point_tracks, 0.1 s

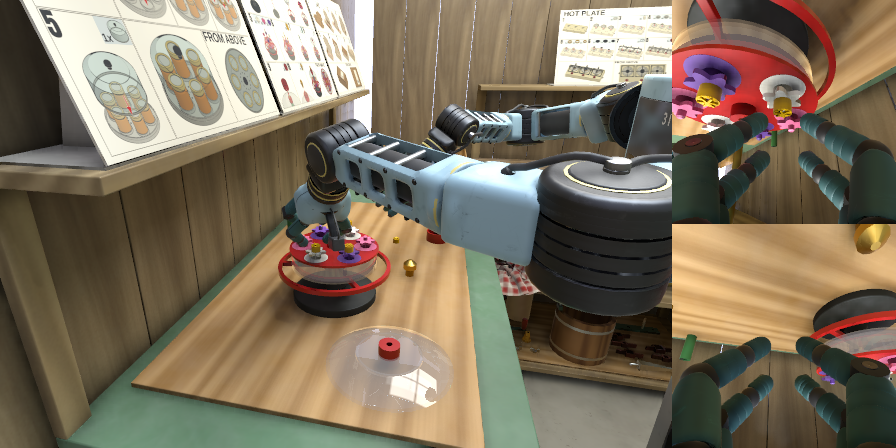R 107 -44 898, -66 73 19, 13 36 -93, 19, tips 19 -18 131, 19 17 131, -19 17 131, -19 -17 131. L -38 10 708, -19 46 87, -96 11 -27, 24, tips 18 20 131, 19 -20 131, -19 -20 131, -19 21 131. Base. Camera 427, -1 -93 -36
0: (422.4, 161.0, 0.875)
1: (382.1, 199.9, 0.916)
2: (386.3, 205.5, 0.880)
3: (0.019, -0.018, 0.131)
4: (0.019, 0.017, 0.131)
5: (-0.019, 0.017, 0.131)
6: (-0.019, -0.017, 0.131)
10: (324.5, 192.1, 0.604)
11: (300.0, 230.2, 0.702)
12: (325.1, 227.4, 0.714)
13: (0.018, 0.020, 0.131)
14: (0.019, -0.020, 0.131)
15: (-0.019, -0.020, 0.131)
16: (-0.019, 0.021, 0.131)
base: (0.000, 0.000, 0.000)

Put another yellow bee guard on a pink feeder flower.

0: (438.3, 158.9, 0.911)
1: (398.5, 196.9, 0.947)
2: (405.7, 202.9, 0.907)
3: (0.019, -0.020, 0.131)
4: (0.019, 0.020, 0.131)
5: (-0.019, 0.020, 0.131)
6: (-0.019, -0.020, 0.131)
10: (326.6, 181.0, 0.580)
11: (299.5, 222.5, 0.677)
12: (325.2, 219.3, 0.690)
